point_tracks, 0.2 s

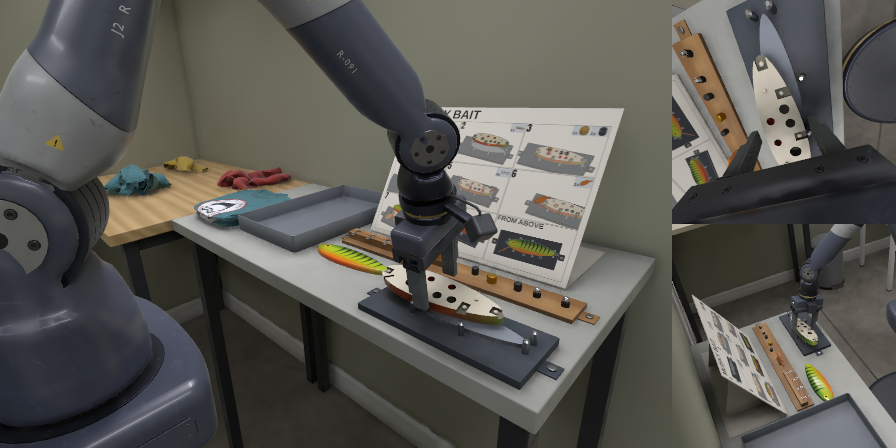R 142 84 572, 20 82 54, -65 52 -55, 68. Base. Camera 332, -6 -94 -33
0: (428.0, 211.9, 0.508)
1: (450.2, 264.3, 0.597)
2: (417.8, 301.9, 0.548)
base: (0.000, 0.000, 0.000)

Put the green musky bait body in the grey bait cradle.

0: (428.2, 213.8, 0.510)
1: (450.1, 265.9, 0.599)
2: (417.9, 303.4, 0.550)
